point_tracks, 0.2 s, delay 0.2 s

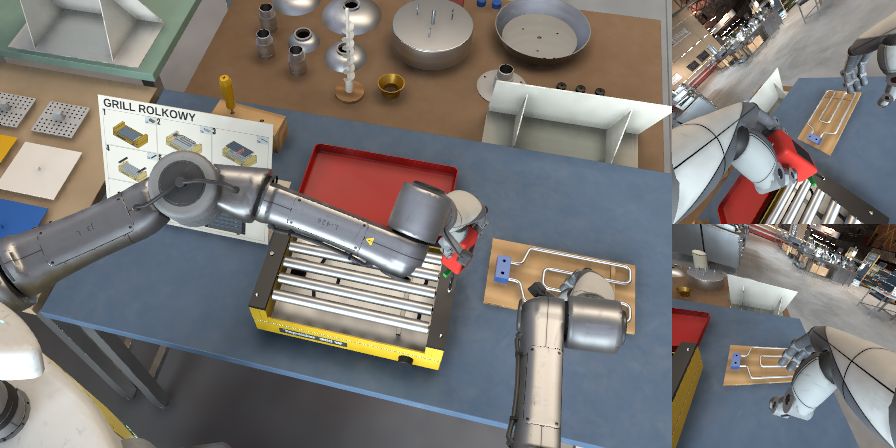R 397 141 1117, -15 38 91, 68 -63 37, 49, tips 13 18 134, 25 83 135, 6 84 135, -11 84 131. L 221 34 1121, 5 54 84, -70 61 -36, 36, tips 14 -24 134, 25 -76 135, 6 -76 135, -11 -47 60. Base. Camera 1280, -4 -54 -84
0: (593.8, 282.4, 1.007)
1: (547.4, 315.5, 1.104)
2: (568.9, 289.1, 1.130)
3: (0.013, 0.018, 0.134)
4: (0.025, 0.083, 0.135)
5: (0.006, 0.084, 0.135)
6: (-0.011, 0.084, 0.131)
10: (467.4, 203.8, 1.020)
11: (448.7, 251.8, 1.111)
12: (468.5, 232.3, 1.131)
13: (0.014, -0.024, 0.134)
14: (0.025, -0.076, 0.135)
15: (0.006, -0.076, 0.135)
16: (-0.011, -0.047, 0.060)
base: (0.000, 0.000, 0.000)

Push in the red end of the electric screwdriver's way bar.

0: (594.0, 282.4, 1.008)
1: (547.5, 315.4, 1.104)
2: (569.0, 289.1, 1.130)
3: (0.014, 0.018, 0.134)
5: (0.006, 0.083, 0.136)
10: (467.1, 205.9, 1.024)
11: (450.9, 251.0, 1.117)
12: (465.3, 236.8, 1.132)
13: (0.016, -0.062, 0.121)
14: (0.024, -0.058, 0.130)
15: (0.006, -0.058, 0.128)
16: (-0.011, -0.046, 0.060)
